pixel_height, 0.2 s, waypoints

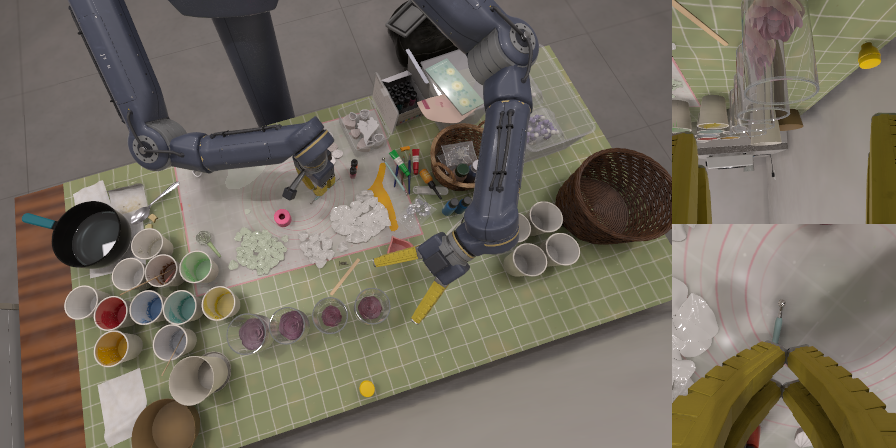R -74 879 371, 0 100 0, -74 0 68, 0. L 108 756 76, -66 62 -42, 54 0 -84, 110. Camera 931, -3 96 29, 100 3 0

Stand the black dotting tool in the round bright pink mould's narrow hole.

R312180055500482500540 L395289175500500500499
